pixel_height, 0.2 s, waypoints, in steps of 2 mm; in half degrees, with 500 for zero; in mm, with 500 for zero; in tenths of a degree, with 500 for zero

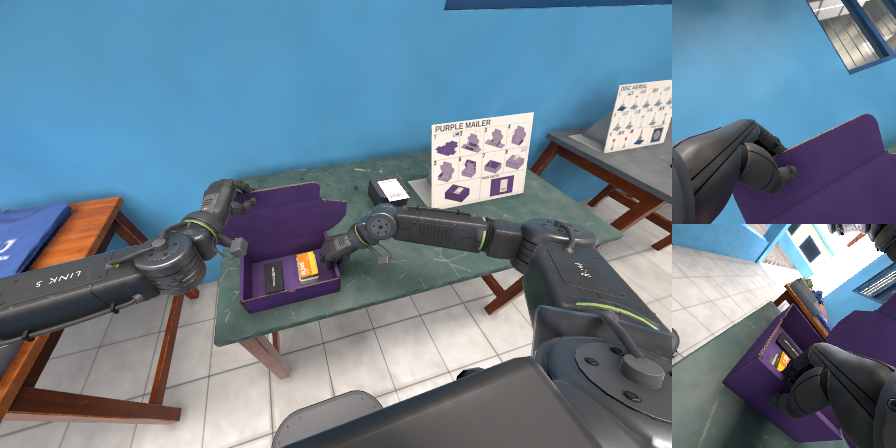R -7 534 336, -13 98 12, -97 -10 -20, 4, tips 13 29 104, 19 45 105, 3 47 106, -10 49 101, -23 50 92. L -180 313 364, 30 64 71, 14 71 -70, 0, tips 14 -33 103, 18 -44 105, 5 -41 105, -11 -38 102, -23 -40 92. Base. Camera 1374, 0 74 68, 100 0 0

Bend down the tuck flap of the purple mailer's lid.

R332264420500500500496t504528486i497484492m501490495r500499499l500498499 L253204522525500504500t501476488i498515493m499508496r501504498l501502499 B500500500
